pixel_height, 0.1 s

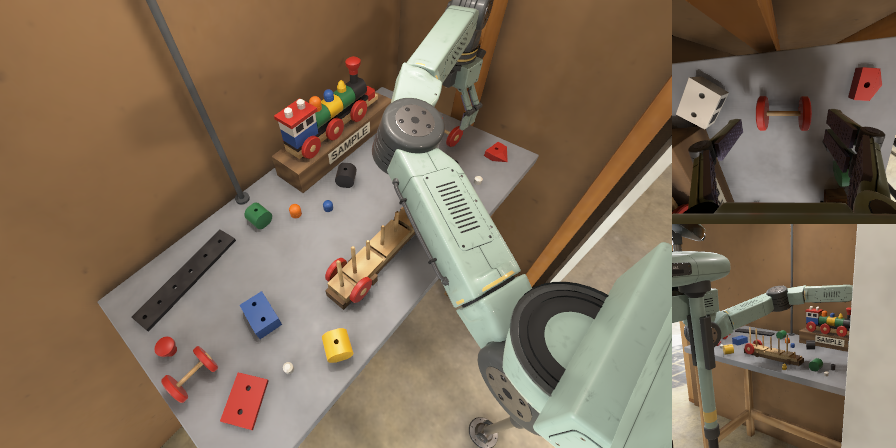R 237 584 755, 0 100 0, 65 0 -76, 100. Base. Camera 667, -7 81 59, 100 9 0

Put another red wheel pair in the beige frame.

R446119063500500500500 B500500500
